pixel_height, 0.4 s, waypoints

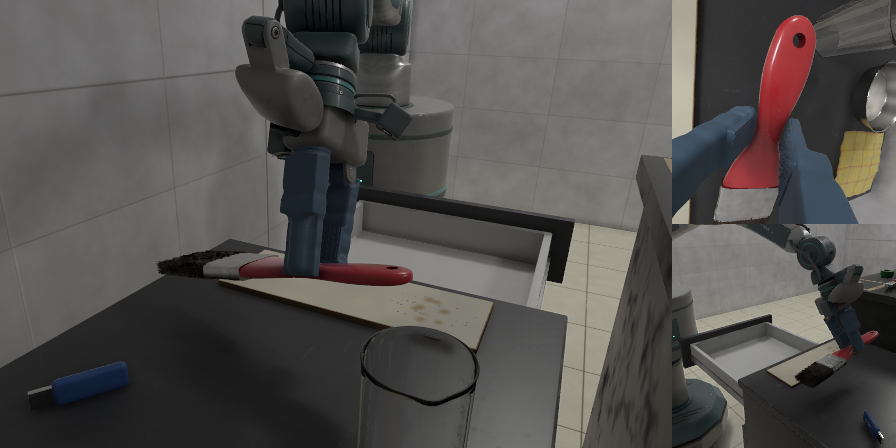R -22 197 412, -6 87 -49, -52 -45 -73, 27. Camera 293, 1 36 93, 100 -3 0

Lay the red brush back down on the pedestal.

R299330033515488519485
